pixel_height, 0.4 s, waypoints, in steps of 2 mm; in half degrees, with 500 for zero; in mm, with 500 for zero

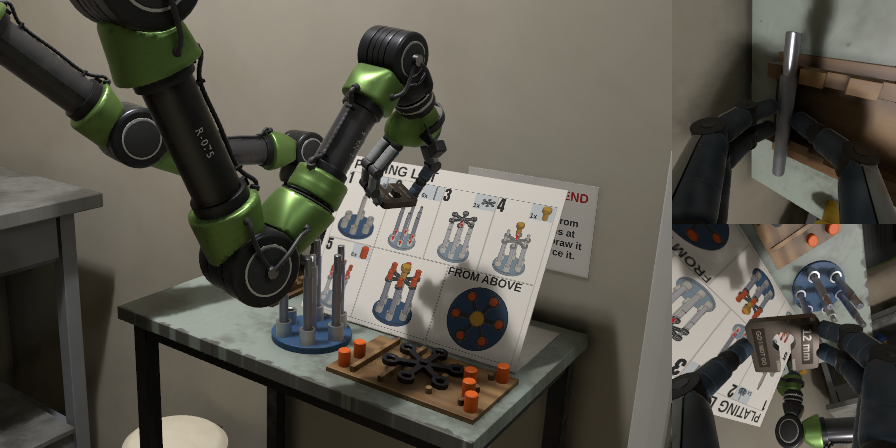R 100 286 1177, -19 95 26, -87 -4 -49, 57, tips 0 -37 145, 12 37 146, -12 37 146. L -34 513 1517, 27 88 38, -51 47 -72, 12, tips 0 15 146, 12 -14 147, -12 -14 147. Camera 1389, 1 28 96, 100 -3 0

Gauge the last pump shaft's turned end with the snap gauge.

R394189552500500500485t500533489i500473493m500475495 L313257436500500500488t500481491i500515494m500514494
